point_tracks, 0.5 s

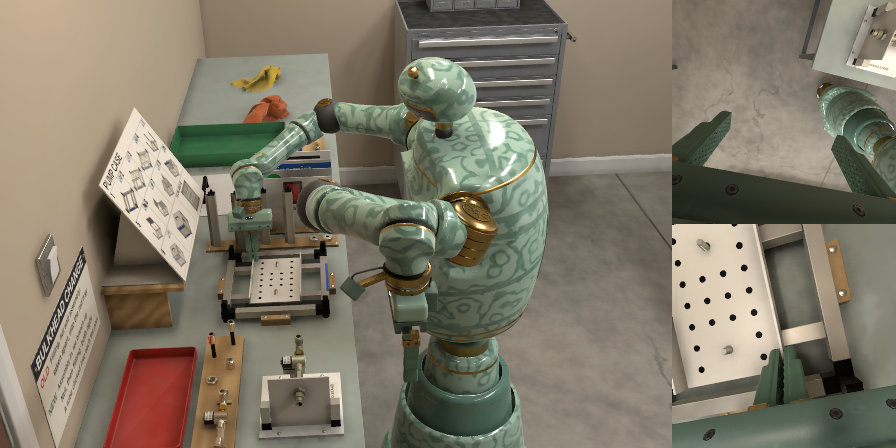R -216 85 2054, 6 98 19, -100 6 -1, 3. L 107 191 1218, 3 85 52, -5 -52 85, 110. Base. Camera 1187, -3 -85 -52
0: (248.6, 210.3, 2.032)
1: (256.6, 255.3, 2.054)
2: (247.7, 255.8, 2.054)
10: (405.6, 283.3, 1.155)
11: (399.4, 320.1, 1.273)
12: (410.0, 375.3, 1.163)
base: (0.000, 0.000, 0.000)

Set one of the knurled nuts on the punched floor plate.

0: (248.0, 205.7, 2.029)
1: (260.8, 250.5, 2.052)
2: (243.0, 251.7, 2.052)
10: (405.7, 283.1, 1.155)
11: (399.5, 319.9, 1.274)
12: (410.0, 375.1, 1.163)
